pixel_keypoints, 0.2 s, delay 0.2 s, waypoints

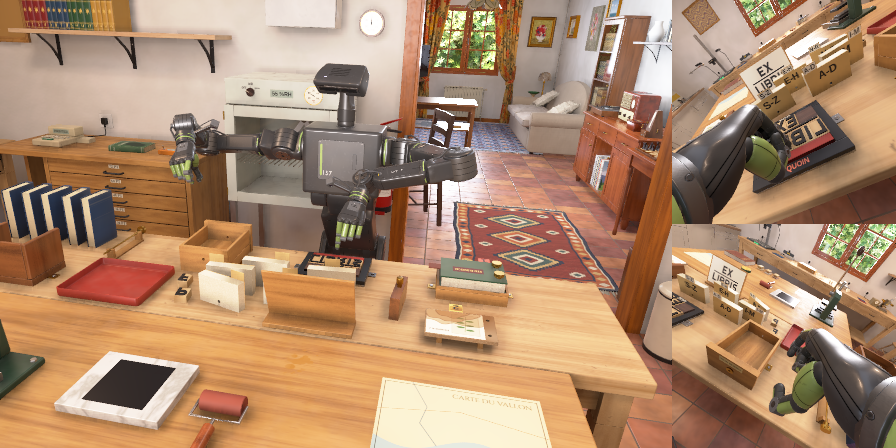R -435 -124 1542, 25 96 17, -6 18 -98, 30, tips 16 16 107, 16 78 108, 6 43 75, -10 40 66, -21 39 59. L 9 62 1468, -25 96 13, 17 -9 98, 0, tips 24 -47 82, 17 -53 126, 6 -44 79, -10 -40 70, -24 -38 64. Base. Camera 643, 3 -93 -36

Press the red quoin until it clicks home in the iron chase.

R349383500362438497358441503t500500500i500500500m500500500r500500500l500500500 L513481502503539502502540502t498502499i501506499m500500496r500500497l502499496 B500501500
